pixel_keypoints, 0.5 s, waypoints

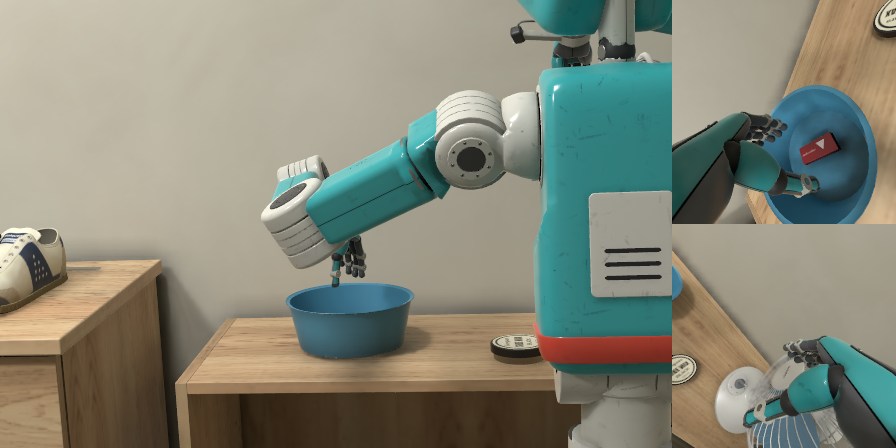R 294 -156 1446, 5 98 17, 11 -18 98, 63, tips 10 -8 81, 14 69 82, 3 70 83, -8 70 80, -19 69 68. L 16 72 1558, 5 98 17, -52 17 -84, 54, tips 10 1 82, 14 -63 83, 3 -63 83, -8 -64 80, -19 -64 70. Camera 451, -5 -98 -17

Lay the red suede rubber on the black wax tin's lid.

R723178500727322500722315500 L512517526495648530535631523t500501500i500499500m500500500r500500500l500500500
